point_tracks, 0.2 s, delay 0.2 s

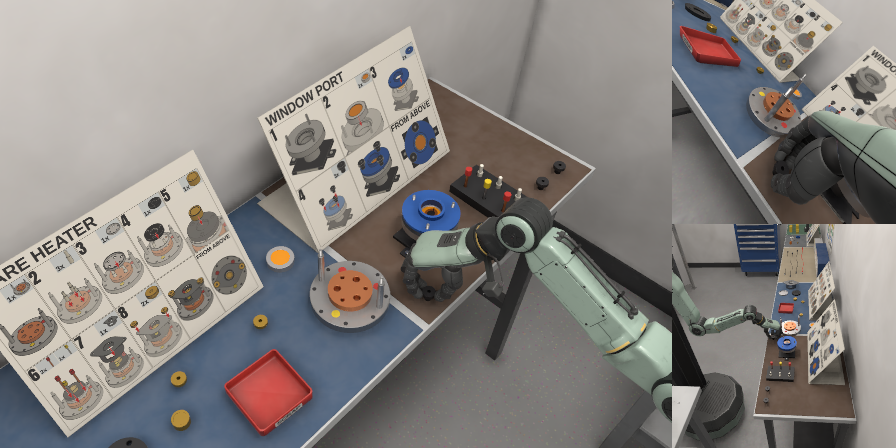R 176 125 1196, 1 65 76, -90 -32 28, 19, tips 19 37 148, 30 75 150, 8 75 149, -13 51 67. Camera 1899, 0 -65 -76
0: (436.1, 250.1, 1.105)
1: (438.5, 293.3, 1.190)
2: (419.1, 286.1, 1.201)
3: (0.019, 0.037, 0.148)
4: (0.030, 0.075, 0.150)
5: (0.008, 0.075, 0.149)
6: (-0.013, 0.051, 0.067)

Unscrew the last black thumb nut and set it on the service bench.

0: (435.9, 250.1, 1.105)
1: (439.6, 293.7, 1.190)
2: (417.7, 285.6, 1.202)
3: (0.019, 0.033, 0.148)
4: (0.031, 0.079, 0.149)
5: (0.008, 0.079, 0.149)
